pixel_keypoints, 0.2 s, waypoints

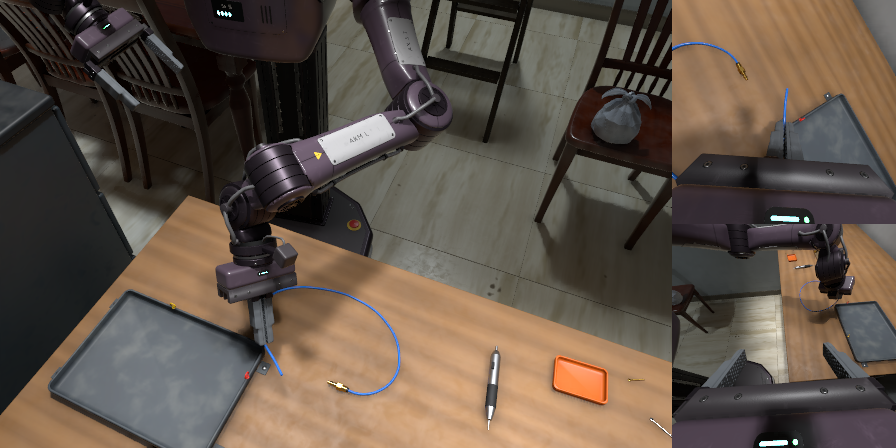R -310 -240 863, 69 67 28, -41 68 -60, 110. L -112 172 783, 7 97 22, -82 19 -54, 2. Camera 776, 0 -64 -77

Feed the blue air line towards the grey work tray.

R261208500341261500294320500 L368556500382669500391661501
